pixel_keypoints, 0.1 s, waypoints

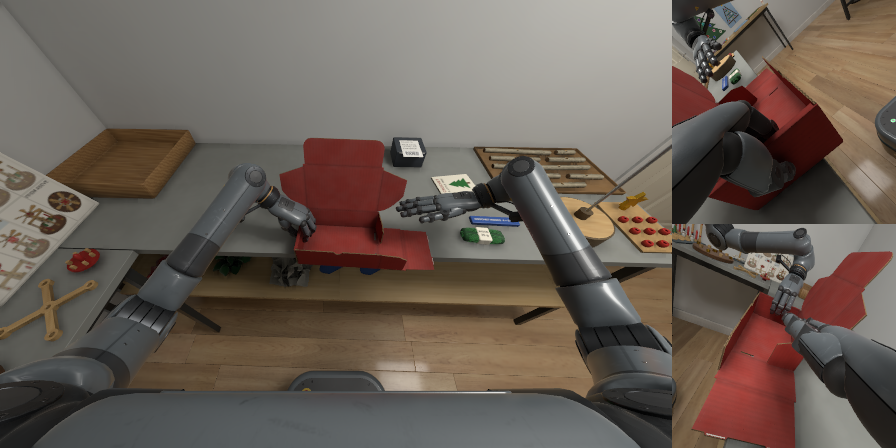R 267 15 631, -30 72 63, -93 -36 -3, 29, tips 59 103 74, 33 143 96, 6 153 101, -22 145 97. L -110 36 673, 7 64 77, -98 -8 16, 3, tips 17 -43 122, 25 -63 125, 6 -63 123, -14 -62 120. Base. Head 0 52. Camera 1370, 0 -62 -78

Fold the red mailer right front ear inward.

R627468512608531460594521470t500500500i500500500r500500500 L455479515461519511465520513t504474486i498519493m500505499r500501500 B500500500 E500499
